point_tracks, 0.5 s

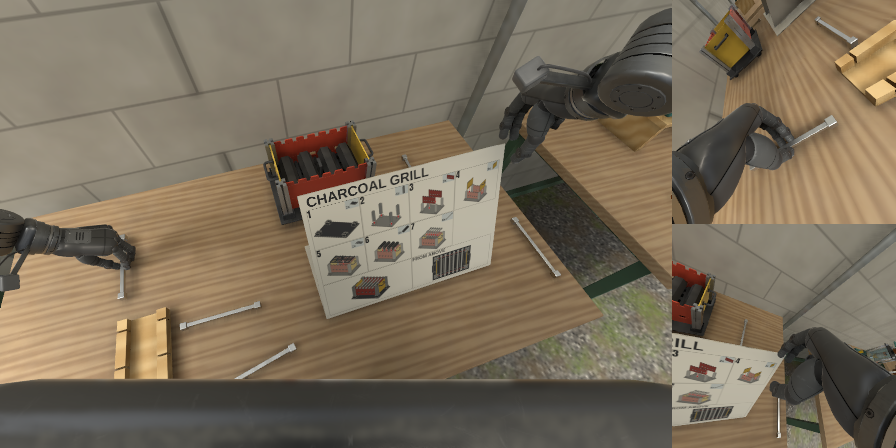R 300 -135 501, 0 53 85, 9 -84 53, 40, tips 15 19 124, 24 75 126, 6 74 125, -10 40 66, -22 39 60. L -513 96 710, 0 53 85, -93 32 -19, 4, tips 15 -37 125, 24 -55 126, 6 -56 125, -10 -41 58, -21 -39 53. Base. Head 0 58. Camera 1457, 0 -53 -85
0: (558.0, 74.8, 0.399)
1: (517.0, 155.6, 0.485)
2: (509.0, 130.6, 0.517)
3: (0.015, 0.019, 0.124)
4: (0.024, 0.075, 0.126)
5: (0.006, 0.074, 0.125)
6: (-0.010, 0.040, 0.066)
7: (-0.022, 0.039, 0.060)
10: (84.3, 238.7, 0.609)
11: (115.0, 264.8, 0.708)
12: (125.7, 261.3, 0.713)
13: (0.015, -0.037, 0.125)
14: (0.024, -0.055, 0.126)
15: (0.006, -0.056, 0.125)
16: (-0.010, -0.041, 0.058)
17: (-0.021, -0.039, 0.053)
base: (0.000, 0.000, 0.000)
head: (0.001, 1.013)

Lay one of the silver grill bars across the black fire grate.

0: (558.5, 74.9, 0.399)
1: (517.4, 155.8, 0.484)
2: (509.3, 130.6, 0.516)
6: (-0.010, 0.040, 0.065)
7: (-0.021, 0.039, 0.060)
10: (118.0, 203.4, 0.586)
11: (145.7, 235.1, 0.686)
12: (154.8, 232.4, 0.690)
13: (0.016, -0.046, 0.122)
14: (0.023, -0.051, 0.124)
15: (0.006, -0.052, 0.123)
16: (-0.010, -0.042, 0.057)
17: (-0.021, -0.040, 0.052)
